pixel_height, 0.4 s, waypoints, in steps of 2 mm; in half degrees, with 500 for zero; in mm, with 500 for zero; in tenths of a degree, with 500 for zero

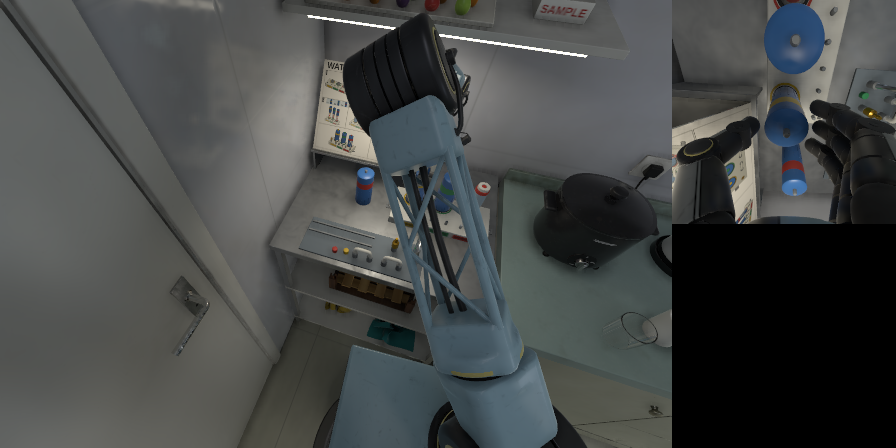R 280 698 726, 0 100 0, -31 -1 -95, 72, tips 0 -45 175, 30 42 177, 0 50 179, -30 43 178. Base. Camera 1673, 0 81 59, 100 0 0

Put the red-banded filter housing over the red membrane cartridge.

R422167492500500500501t500498501i500504500m500498500r500502500 B500500500
